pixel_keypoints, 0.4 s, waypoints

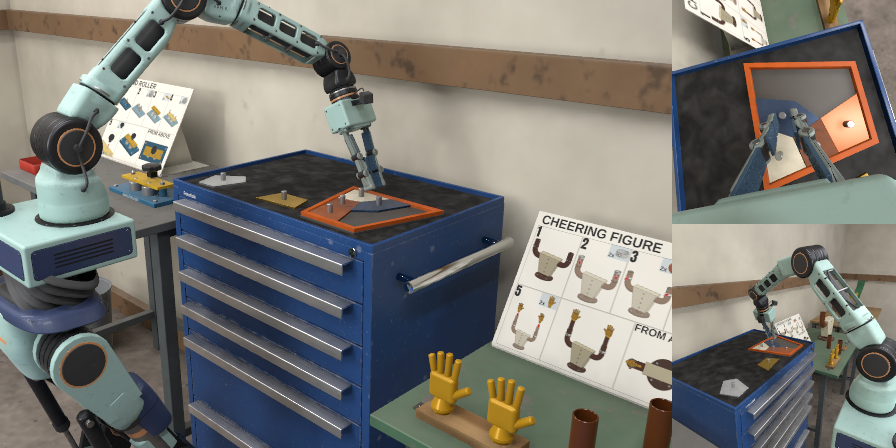R 81 -98 1611, 33 95 1, -68 24 -70, 22. Base. Camera 501, 0 -95 -33

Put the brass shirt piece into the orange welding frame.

R450345511475415526465423516 B500500500
